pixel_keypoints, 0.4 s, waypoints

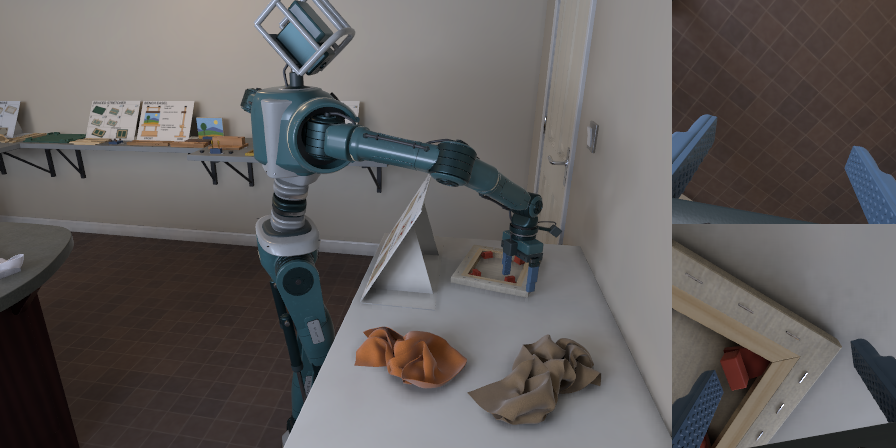R 484 145 1314, 3 94 35, 28 33 -90, 94. L -129 -233 2160, 2 94 35, -26 -33 91, 94. Base. Camera 649, -3 -94 -35

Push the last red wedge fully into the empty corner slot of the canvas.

R683468494666521494692546494 L469379500 B500500500
